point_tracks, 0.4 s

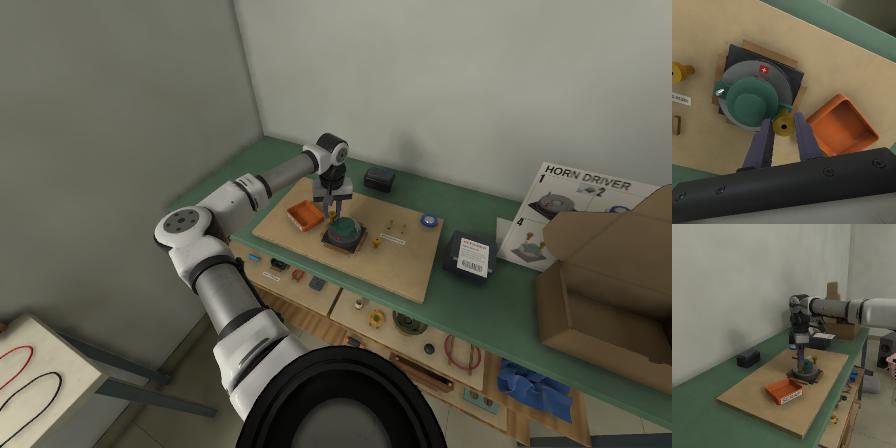R -12 -33 766, -1 67 74, -99 10 -10, 26. Base. Camera 1431, 0 -67 -74
0: (331.0, 182.0, 0.677)
1: (338.3, 211.7, 0.768)
2: (323.8, 213.0, 0.764)
base: (0.000, 0.000, 0.000)

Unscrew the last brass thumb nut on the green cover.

0: (330.9, 182.2, 0.678)
1: (333.9, 208.5, 0.779)
2: (328.2, 216.8, 0.755)
